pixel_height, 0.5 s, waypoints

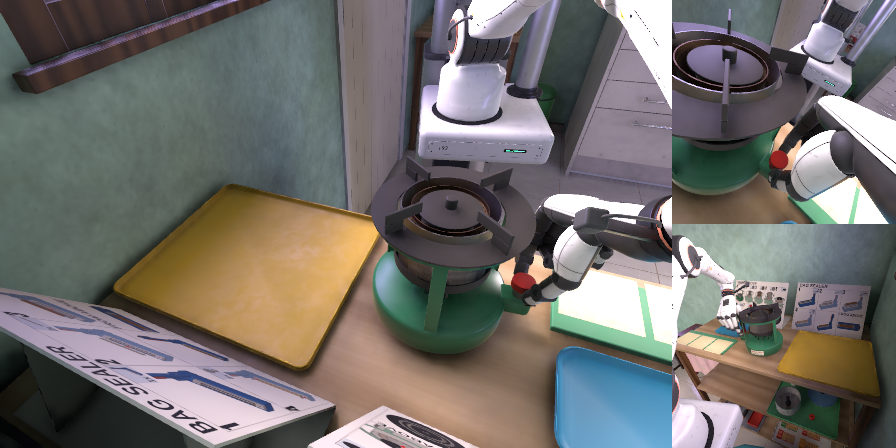R 253 437 359, -24 97 3, 9 -1 100, 13, tips 22 43 177, 22 92 178, 9 61 100, -14 58 89, -30 57 80. Base. Camera 527, -4 65 76, 100 6 0

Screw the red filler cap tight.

R527281090500500500494t479506499i521495500m500500499r500500499l500500500 B500500500
